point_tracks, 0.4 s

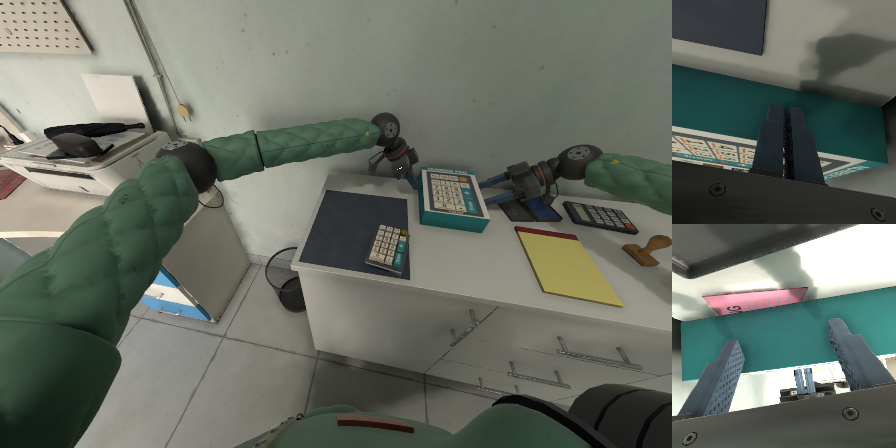R 461 -95 694, -75 30 59, -22 73 -64, 70. L 257 -128 725, 59 65 48, 22 -70 68, 4. Camera 466, 0 -71 -70
0: (533.1, 176.2, 0.623)
1: (480.9, 183.4, 0.723)
2: (486.9, 202.2, 0.666)
10: (397.3, 154.0, 0.668)
11: (414.3, 181.3, 0.733)
12: (414.5, 185.5, 0.717)

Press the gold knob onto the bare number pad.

0: (545.2, 165.8, 0.591)
1: (488.2, 173.7, 0.694)
2: (497.2, 196.5, 0.631)
10: (396.4, 144.4, 0.641)
11: (415.0, 169.8, 0.718)
12: (413.7, 181.9, 0.678)
